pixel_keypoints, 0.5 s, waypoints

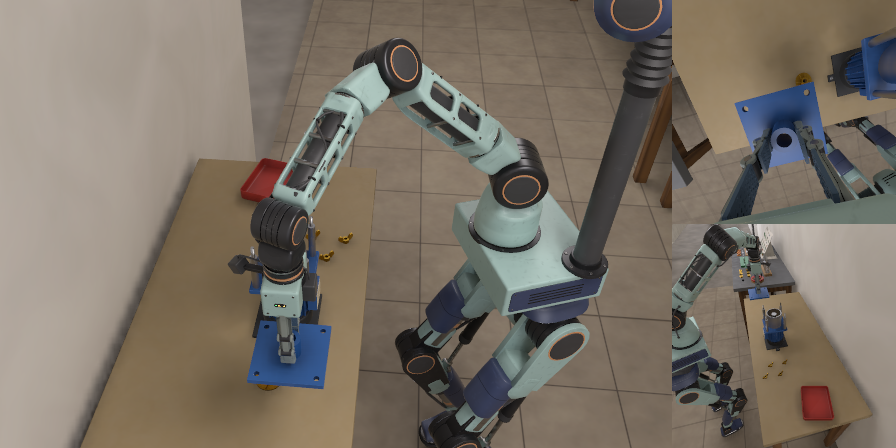R -81 206 1221, 1 74 68, 9 -68 73, 37. Base. Camera 1212, 0 -75 -66

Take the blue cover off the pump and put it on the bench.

R455724555457796557460768545 B500500500
